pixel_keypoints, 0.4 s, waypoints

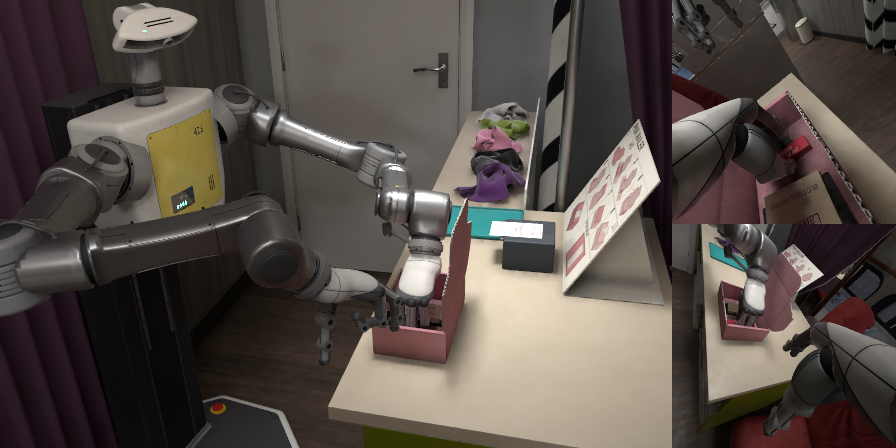R 31 170 977, 14 88 46, 85 -34 40, 104, tips 9 -10 133, 26 112 135, 7 112 135, -11 43 72. L 144 204 1247, 7 91 41, 33 -41 85, 16, tips 16 -34 134, 25 -66 135, 6 -65 135, -11 -47 60. Base. Camera 1581, -7 -91 -41

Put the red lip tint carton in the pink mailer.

R529579507505683535563660499t503517501i500482501m500484500r500500500 L572576500576648502571666498t500501500i500498500m500499500r500500500 B500500500
